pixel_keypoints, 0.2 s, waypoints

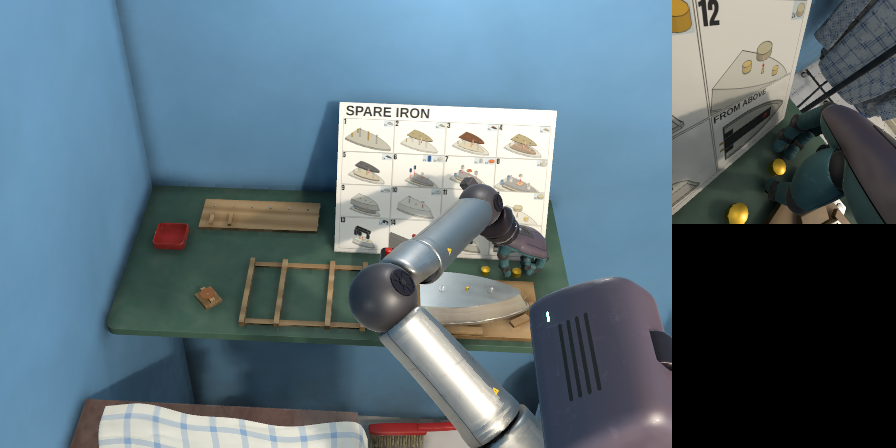R 357 89 1608, 0 74 67, 96 -20 21, 28, tips 15 25 124, 24 68 125, 6 68 126, -10 41 63, -22 40 56. Base. Camera 2014, 0 -74 -67

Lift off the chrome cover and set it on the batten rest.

R688498499667568498692560499t499499500i500501500m500500500r500500502l500500502 B500500500
